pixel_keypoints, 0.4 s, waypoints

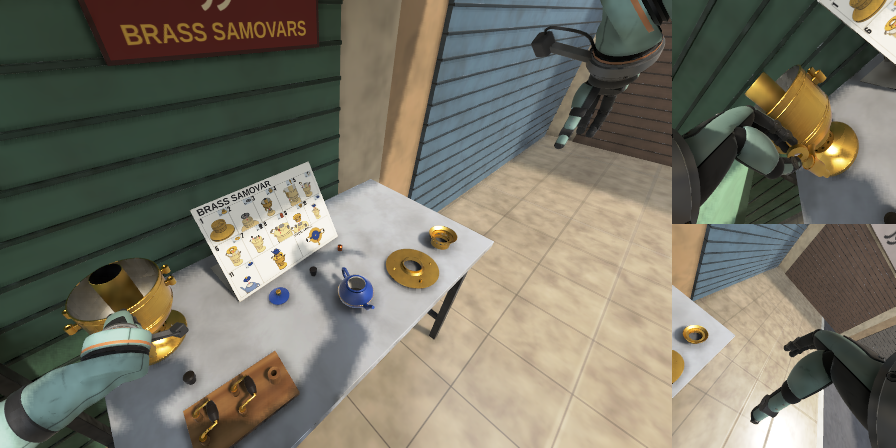R 387 -144 438, -1 77 63, 81 -37 46, 81, tips 13 -10 103, 18 89 104, 3 90 105. L -403 225 544, -21 61 76, 72 63 -30, 13, tips 11 -21 104, 21 -47 106, 6 -47 105. Base. Camera 693, 1 -78 -63

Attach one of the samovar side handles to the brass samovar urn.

R785236501722377500747357500 L275637436308686438304657456t500501500i499499500m499500500 B500500500
